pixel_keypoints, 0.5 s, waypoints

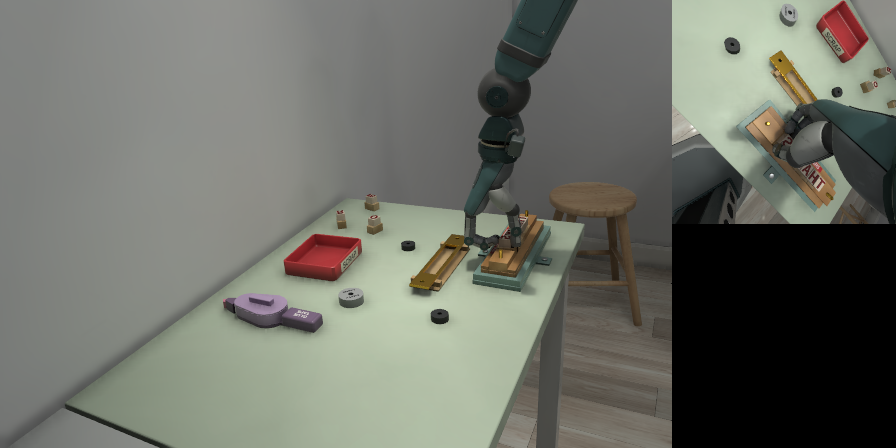R 284 27 953, 60 79 12, -72 46 53, 12, tips 17 46 122, 23 71 100, 5 73 105. Base. Camera 473, -10 -92 -39

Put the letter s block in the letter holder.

R635435499682521502672529496t500498498i500499499m500499500 B500500500
